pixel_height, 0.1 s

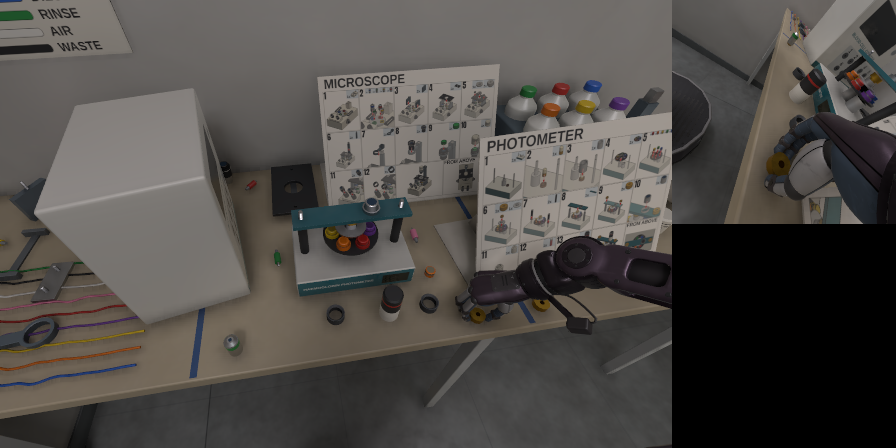R 259 551 271, 0 100 0, -98 0 19, 24, tips 13 19 104, 20 56 105, 5 56 105, -9 34 55, -18 33 50. Base. Head -12 48. Camera 565, 0 74 67, 100 0 0

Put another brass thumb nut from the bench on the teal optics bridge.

R476314013500500500484t501510498i499496499m500498499r500500499l500500500 B500500500
